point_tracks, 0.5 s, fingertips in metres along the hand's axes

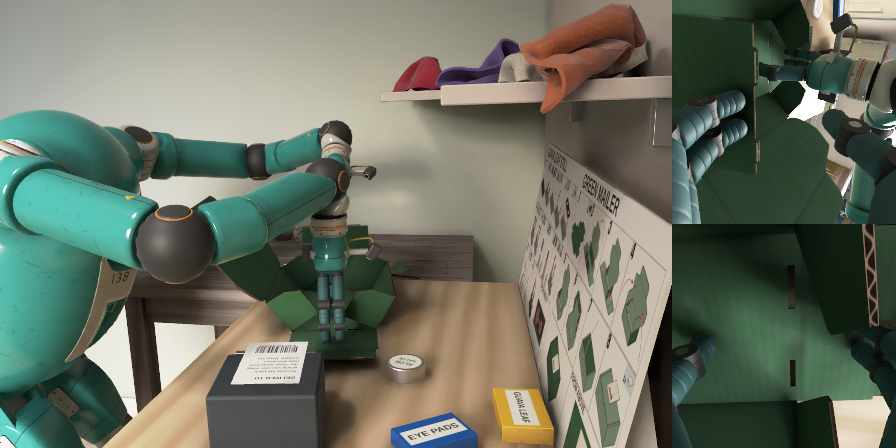R -4 160 988, 5 98 20, -2 20 -98, 99, tips 0 -59 145, 12 57 146, -12 58 146. L -1 -22 1135, 0 72 -69, -5 -69 -72, 55, tips 0 37 146, 12 -36 147, -12 -35 147. Base. Camera 1192, -4 -98 -21
0: (329.1, 249.1, 0.964)
1: (333.3, 306.7, 1.047)
2: (332.0, 332.4, 0.930)
3 thumb: (0.000, -0.059, 0.145)
4 index: (0.012, 0.057, 0.146)
5 middle: (-0.012, 0.058, 0.146)
10: (334.7, 170.4, 1.218)
11: (333.7, 197.5, 1.108)
12: (335.6, 225.2, 1.162)
13 thumb: (0.000, 0.037, 0.146)
14 index: (0.012, -0.036, 0.147)
15 middle: (-0.012, -0.035, 0.147)
base: (0.000, 0.000, 0.000)

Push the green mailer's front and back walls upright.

0: (319.4, 234.4, 0.943)
1: (324.6, 289.3, 1.035)
2: (338.2, 317.6, 0.921)
3 thumb: (0.000, -0.059, 0.146)
4 index: (0.012, 0.058, 0.146)
5 middle: (-0.012, 0.059, 0.146)
10: (340.9, 152.9, 1.108)
11: (341.6, 205.5, 1.033)
12: (342.8, 220.1, 1.104)
15 middle: (-0.012, -0.036, 0.147)
